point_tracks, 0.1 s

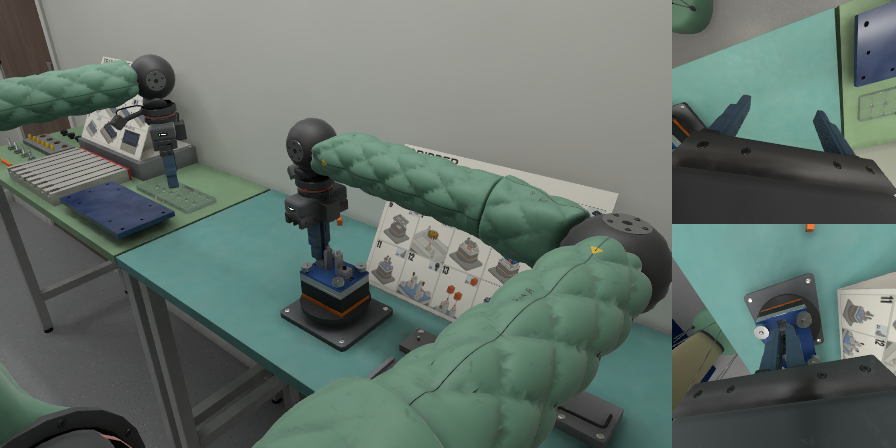R -29 50 1004, 5 89 45, 73 -34 59, 7. L -356 -108 1169, 5 89 46, -29 -43 86, 88. Camera 1487, -5 -89 -46
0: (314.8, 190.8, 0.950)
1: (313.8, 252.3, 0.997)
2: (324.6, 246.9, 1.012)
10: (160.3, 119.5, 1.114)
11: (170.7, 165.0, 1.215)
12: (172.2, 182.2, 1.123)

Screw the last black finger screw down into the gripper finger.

0: (315.8, 190.9, 0.951)
1: (315.5, 250.7, 1.003)
2: (325.7, 248.5, 1.008)
10: (160.3, 119.4, 1.114)
11: (170.8, 164.9, 1.215)
12: (172.2, 182.2, 1.123)
